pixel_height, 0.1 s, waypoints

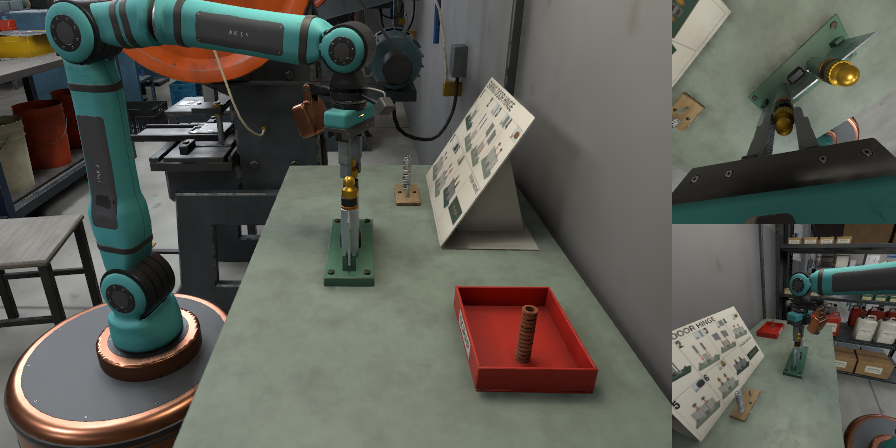R 20 335 973, 0 100 0, -51 0 -86, 27. Camera 498, -1 42 91, 100 2 0

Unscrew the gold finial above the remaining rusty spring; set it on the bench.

R350163173500560500473
